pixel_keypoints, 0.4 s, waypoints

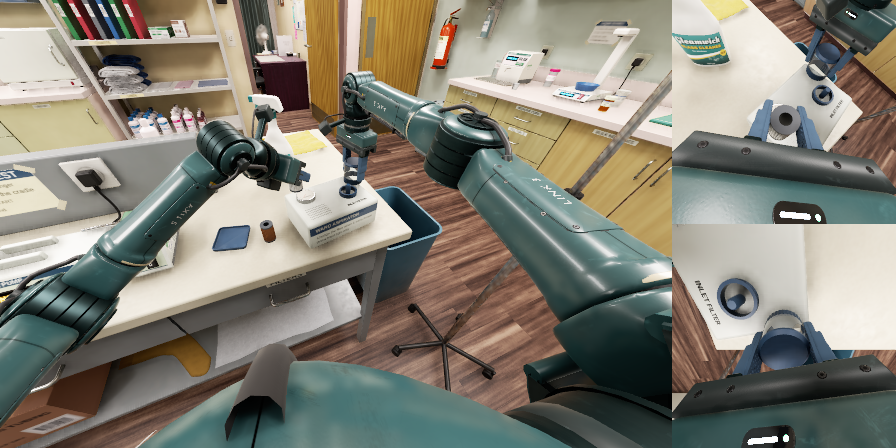R 50 -149 640, -1 74 68, -57 -56 60, 54. L -88 -115 523, 34 -3 94, 89 32 -32, 31. Base. Camera 436, 0 -73 -68

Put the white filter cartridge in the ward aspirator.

R519362512524432515510418506 L449401514488424506473416506
